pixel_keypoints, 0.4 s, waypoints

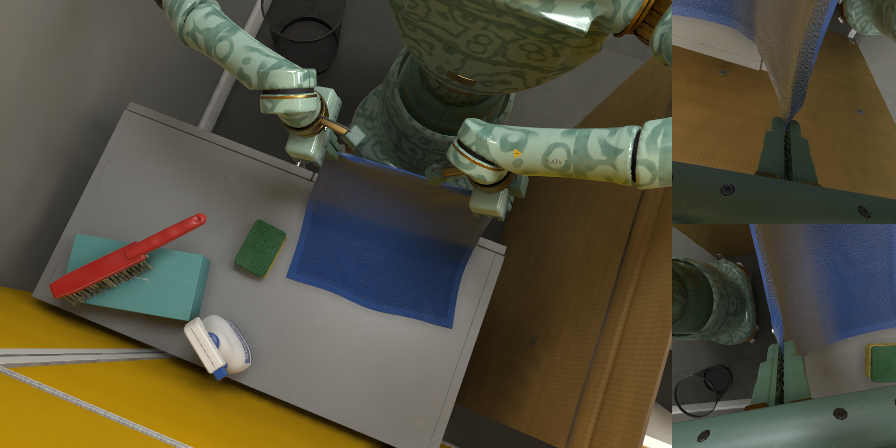R -7 -124 1010, 28 27 92, -29 94 -19, 3. L 279 -37 995, 40 30 87, 30 -94 19, 3. Camera 1134, 1 -20 -98

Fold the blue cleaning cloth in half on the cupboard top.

R472352501495389502492404503 L652432503666465502664481503
